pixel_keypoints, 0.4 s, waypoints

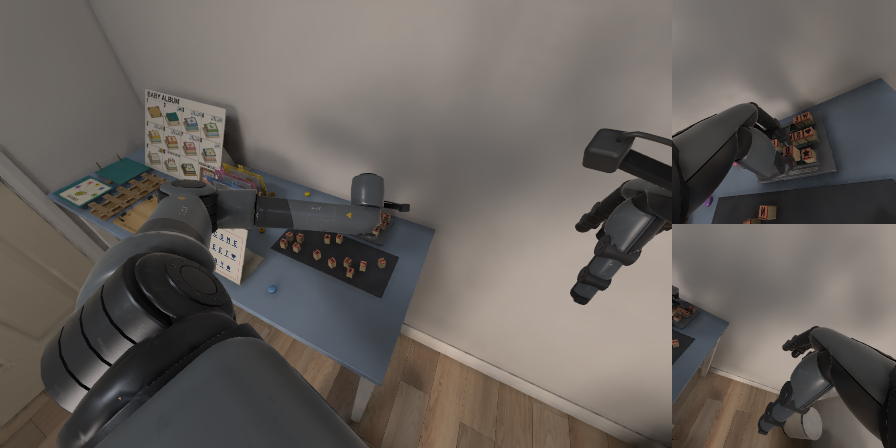R 294 37 298, 0 70 72, 65 -54 53, 96, tips 17 -13 122, 29 106 123, 6 107 125, -18 107 121. L 103 -10 782, 1 69 72, -15 71 -68, 2, tips 17 -34 123, 25 -60 125, 6 -45 63, -14 -43 56. Camera 621, 0 -70 -72

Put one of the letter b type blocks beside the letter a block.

R853414498 L535455518532502520532498512t503490497i499510496m500500500r500500500
